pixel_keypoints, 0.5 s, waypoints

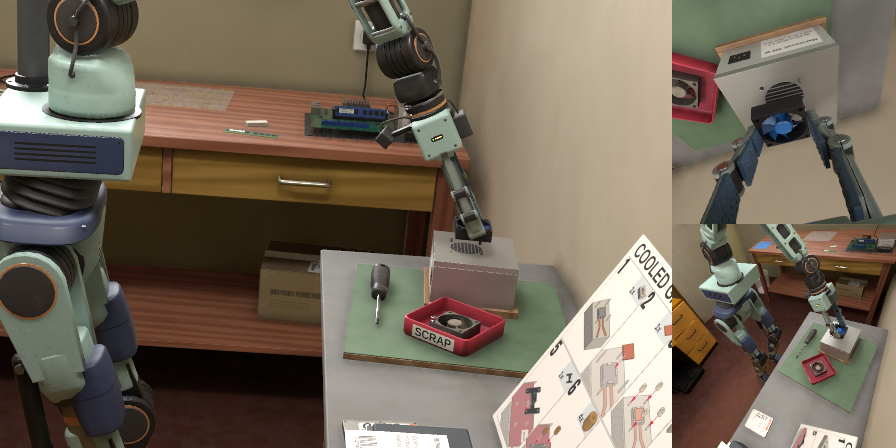R 213 -10 1755, 39 88 28, 6 -33 94, 55. Base. Camera 708, 8 -94 -34

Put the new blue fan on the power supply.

R602394507630506508629486505 B500500500
